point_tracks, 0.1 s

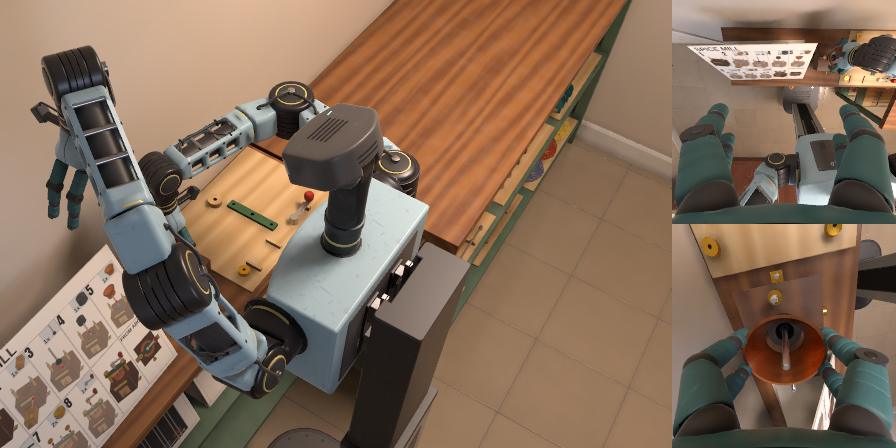R -350 51 1790, -9 65 75, 75 54 -38, 67, tips 19 -40 131, 19 43 131, -19 42 131, -19 -40 131. L -365 -53 1308, -9 65 76, 51 -62 59, 112, tips 19 66 131, 19 -66 131, -19 -66 131, -19 66 131. Base. Camera 1572, 9 -65 -76
0: (161.5, 209.2, 1.700)
1: (151.1, 236.2, 1.807)
2: (179.6, 259.6, 1.773)
3: (0.019, -0.040, 0.131)
4: (0.019, 0.043, 0.131)
5: (-0.019, 0.042, 0.131)
6: (-0.019, -0.040, 0.131)
10: (82.5, 129.8, 1.217)
11: (121.4, 162.5, 1.347)
12: (62.2, 214.8, 1.269)
13: (0.019, 0.066, 0.131)
14: (0.019, -0.066, 0.131)
15: (-0.019, -0.066, 0.131)
16: (-0.019, 0.066, 0.131)
base: (0.000, 0.000, 0.000)

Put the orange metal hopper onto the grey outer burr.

0: (161.6, 210.4, 1.702)
1: (153.4, 239.2, 1.806)
2: (177.0, 258.7, 1.779)
3: (0.018, -0.031, 0.130)
4: (0.019, 0.026, 0.130)
5: (-0.019, 0.026, 0.130)
6: (-0.019, -0.024, 0.130)
10: (82.3, 129.9, 1.217)
11: (121.3, 162.6, 1.347)
12: (62.0, 214.9, 1.269)
